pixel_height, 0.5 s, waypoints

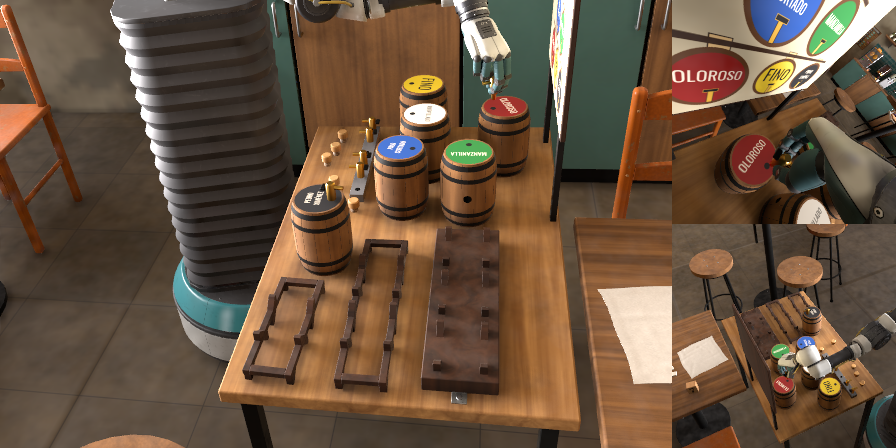R 259 714 1374, 0 100 0, 33 0 -94, 9, tips 15 34 124, 23 59 124, 6 56 125, -10 43 56, -22 42 51. Base. Camera 918, -6 60 79, 100 10 0

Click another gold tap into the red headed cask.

R492092187501499502491t500510497i499495498m500494497r500500500l501500500 B500500500
